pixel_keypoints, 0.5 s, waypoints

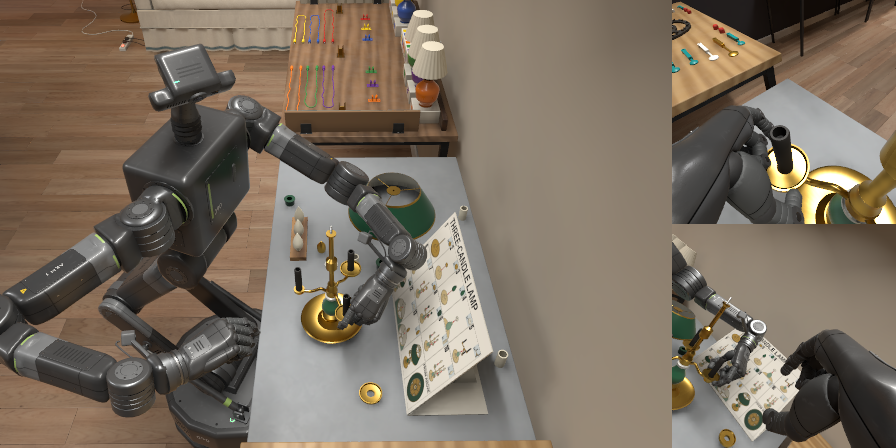R -171 225 1011, 52 28 81, 60 -79 -11, 28, tips 15 17 124, 15 76 126, 7 44 74, -10 41 66, -21 39 59. L 24 220 1317, -47 50 73, 38 -63 67, 36, tips 15 -12 112, 15 -82 115, 6 -44 69, -10 -40 61, -22 -40 55. Base. Camera 1197, 0 -73 -69

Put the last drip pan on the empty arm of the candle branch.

R377669516408698516428665515t500493500i500507500m500500499r500500500l500500500 L534591485514608488503636484t500501501i500500500m500500505r500500504l500500503 B500500500
